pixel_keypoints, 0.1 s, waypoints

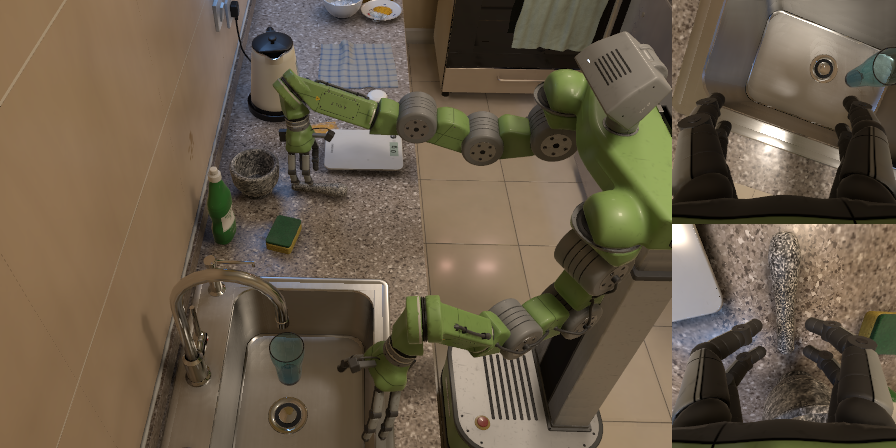R -79 -134 1688, 10 75 66, -20 66 -72, 47, tips 18 -31 146, 18 31 146, -18 31 146, -18 -31 147. L 51 339 1237, -39 70 59, -30 -71 64, 126, tips 18 74 147, 18 -74 147, -18 -74 147, -18 74 147. Camera 2112, 0 -68 -74

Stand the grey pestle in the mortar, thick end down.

R464367500472411502467437499t500500500i500500500m500500500r500499500 L551705500513710500537810500
